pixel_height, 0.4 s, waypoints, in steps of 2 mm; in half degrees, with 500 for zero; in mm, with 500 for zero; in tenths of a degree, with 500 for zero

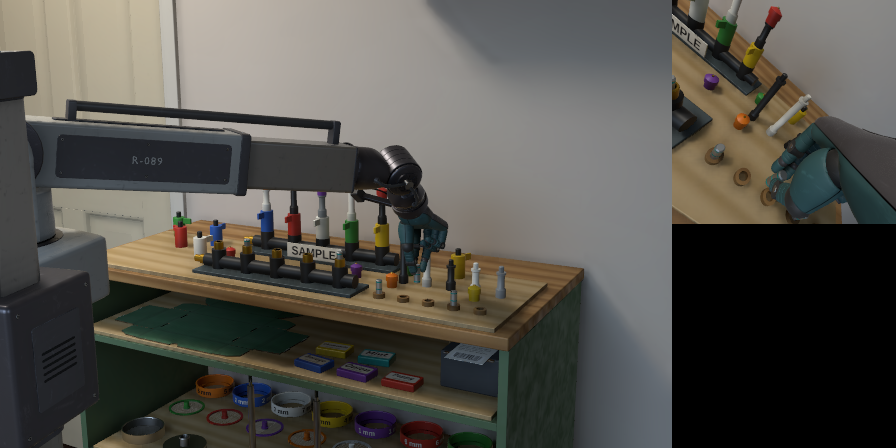R 145 461 1616, 0 100 0, 49 0 87, 5, tips 15 37 121, 23 55 121, 6 58 123, -8 29 66, -17 31 57. Base. Camera 1384, 0 23 97, 100 1 0

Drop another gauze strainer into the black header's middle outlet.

R372240480500500500495t501509497i500497499m500496498r500500498l501500501 B500500500
